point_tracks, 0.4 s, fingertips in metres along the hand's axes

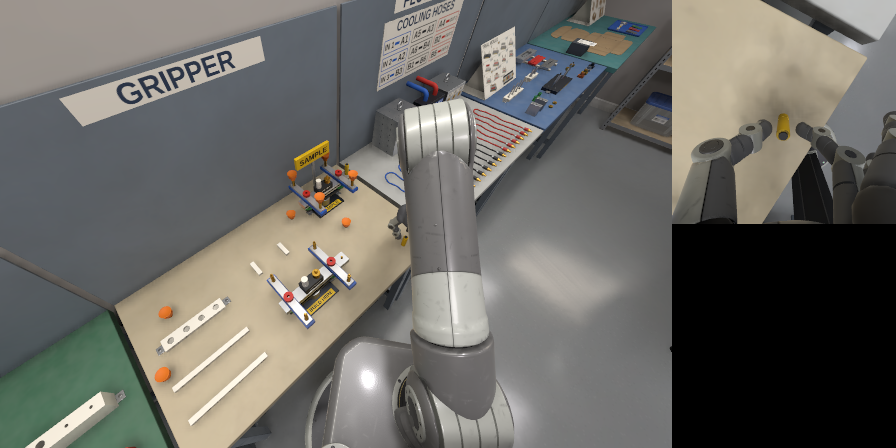R 260 52 993, 0 59 80, 89 36 -26, 31, tips 0 -28 175, 30 124 157, 0 26 178, -30 125 157. Base. Camera 1725, 0 -59 -80
0: (412.5, 217.3, 0.897)
1: (398.3, 234.4, 1.000)
2: (411.6, 239.6, 0.986)
3 thumb: (0.000, -0.028, 0.175)
4 index: (0.030, 0.124, 0.157)
5 middle: (0.000, 0.026, 0.178)
6 ring: (-0.030, 0.125, 0.157)
base: (0.000, 0.000, 0.000)

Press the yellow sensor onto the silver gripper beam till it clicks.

0: (412.5, 217.3, 0.897)
1: (399.9, 235.0, 0.998)
2: (410.1, 239.0, 0.988)
3 thumb: (0.000, -0.023, 0.175)
5 middle: (0.000, 0.019, 0.178)
